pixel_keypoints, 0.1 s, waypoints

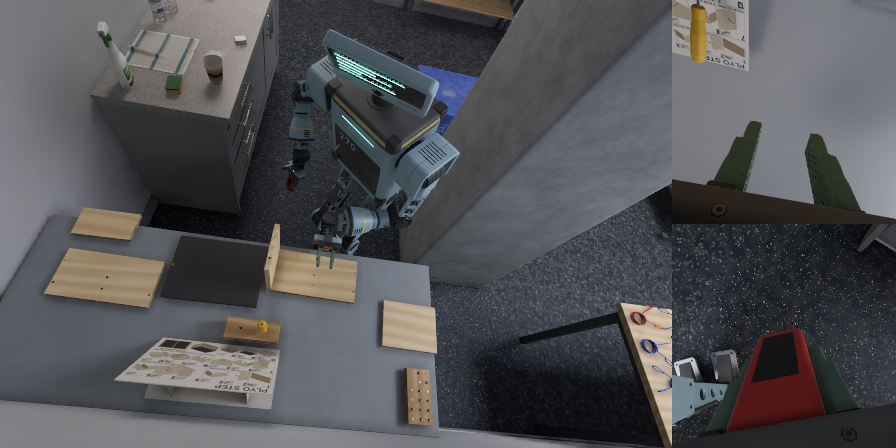R -251 -236 1826, -34 59 73, -63 -72 29, 42. L -44 155 1236, -7 77 -64, 98 17 9, 40. Base. Camera 2058, 15 -47 -87

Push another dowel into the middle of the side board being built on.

R461414500457440501453432498 L491521500495560500480557500 B505545500
